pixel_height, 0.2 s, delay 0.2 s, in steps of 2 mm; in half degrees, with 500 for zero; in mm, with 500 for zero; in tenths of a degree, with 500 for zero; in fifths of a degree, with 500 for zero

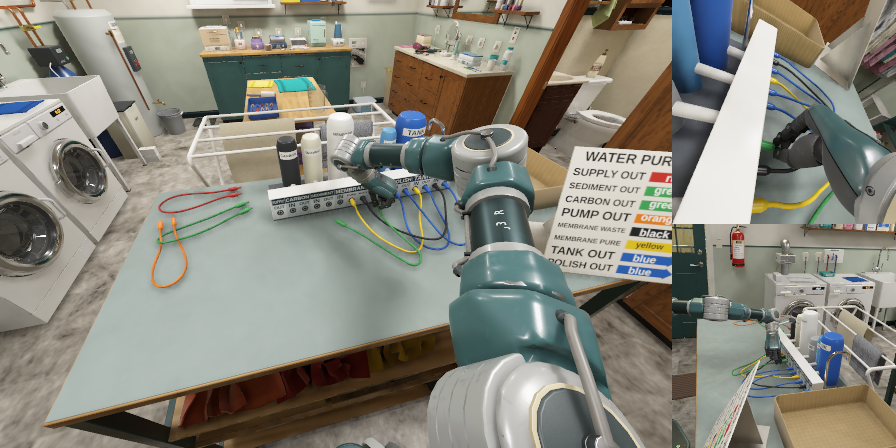R 135 483 610, 0 99 16, 100 0 -3, 2, tips 16 36 126, 24 52 126, 6 55 127, -10 41 63, -21 39 57. Base. Head -36 43. Camera 1380, 0 68 73, 100 0 0

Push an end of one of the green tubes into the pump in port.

R379202448500500500498t501516495i498492497m500491495r500500499l500500500 B500500500 E500500
